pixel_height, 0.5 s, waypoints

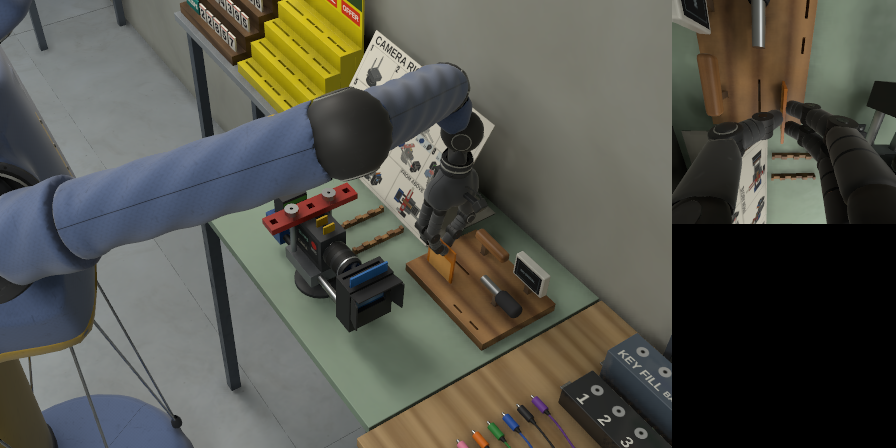R 202 1232 1210, -5 100 -5, -84 -7 -53, 0, tips 0 -12 177, 15 10 179, -15 10 179. Base. Camera 1342, -1 70 71, 100 1 0

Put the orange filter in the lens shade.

R443234123500500500500t500517490i500486494m500486492 B500500500
